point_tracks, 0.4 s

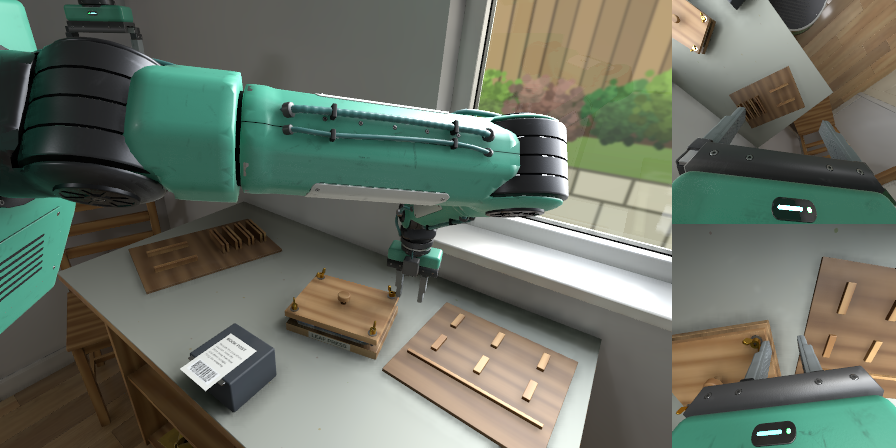R 172 161 874, -2 89 45, 92 19 -34, 39. L -471 -321 794, -2 90 44, -100 -1 -2, 110. Base. Camera 614, 1 -90 -45
0: (414.7, 247.8, 0.821)
1: (396.5, 289.3, 0.885)
2: (421.5, 295.7, 0.864)
10: (96.8, 5.1, 0.741)
11: (80.6, 70.1, 0.793)
12: (142.8, 71.2, 0.795)
base: (0.000, 0.000, 0.000)

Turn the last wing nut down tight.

0: (400.2, 248.7, 0.816)
1: (382.9, 290.5, 0.879)
2: (407.8, 296.9, 0.859)
10: (96.3, 5.0, 0.740)
11: (80.3, 70.1, 0.793)
12: (142.5, 71.1, 0.795)
